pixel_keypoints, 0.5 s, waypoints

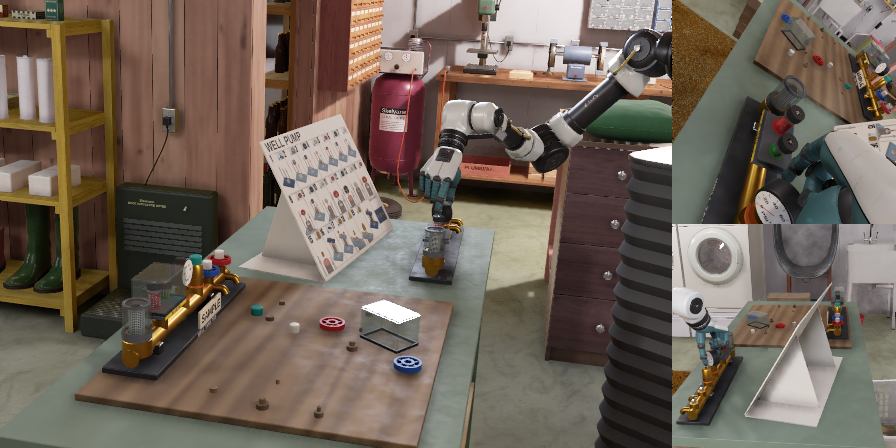R 239 -31 1920, -6 95 29, -43 24 -87, 35, tips 15 12 124, 15 81 125, 7 43 74, -10 40 65, -21 39 59. Base. Camera 1482, 4 -96 -28

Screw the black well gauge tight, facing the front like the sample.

R609398501597472500611481501t500499500i500500500m500500500r500500501l500500500 B500500500
